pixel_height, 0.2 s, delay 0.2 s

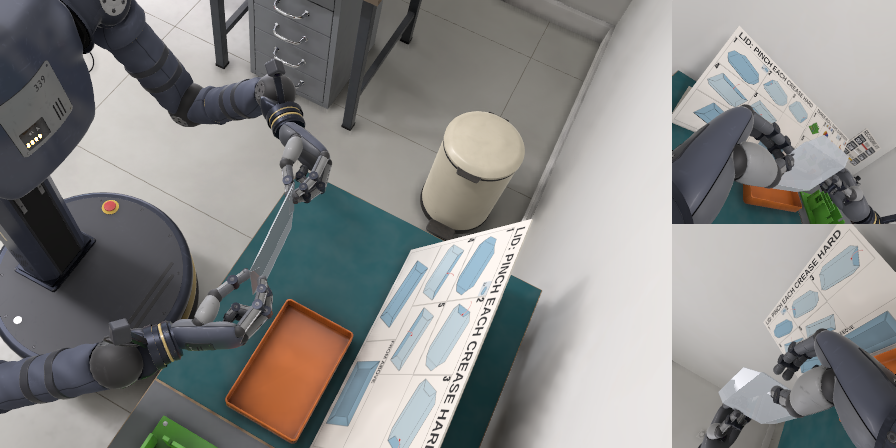R -44 884 381, 48 -6 88, 87 -4 -48, 13, tips 15 34 124, 23 62 125, 7 62 125, -10 41 61, -22 40 55. L 13 884 540, -30 4 -95, -95 9 31, 0, tips 15 -43 122, 21 -54 125, 4 -53 123, -10 -42 56, -22 -42 51. Base. Camera 1091, 8 87 48, 100 -9 0

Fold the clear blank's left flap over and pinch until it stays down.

R249283207500500500502t501498500i500501500m500500500r500500504l501500503 L292192207t506468481i498519490m501514492r500500500l500500500 B500500500
